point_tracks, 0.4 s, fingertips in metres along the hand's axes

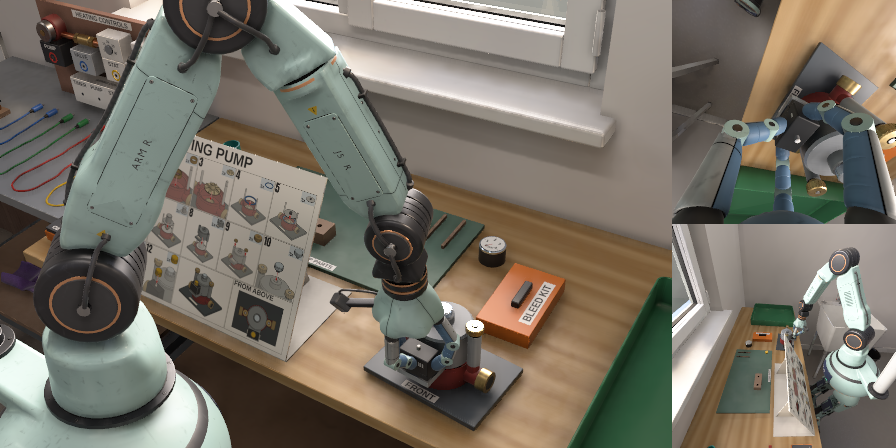R 108 192 1145, 13 76 64, 62 -56 54, 31, tips 0 -4 142, 30 15 145, -29 15 145. Base. Camera 936, -7 -80 -59
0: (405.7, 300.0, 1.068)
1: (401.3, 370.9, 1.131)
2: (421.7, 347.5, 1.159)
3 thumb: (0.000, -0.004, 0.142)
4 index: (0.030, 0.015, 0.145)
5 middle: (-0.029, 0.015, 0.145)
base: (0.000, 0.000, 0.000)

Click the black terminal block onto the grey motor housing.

0: (405.7, 299.5, 1.067)
1: (401.1, 370.7, 1.131)
2: (421.8, 347.1, 1.158)
3 thumb: (0.000, -0.006, 0.142)
4 index: (0.031, 0.016, 0.145)
5 middle: (-0.030, 0.016, 0.145)
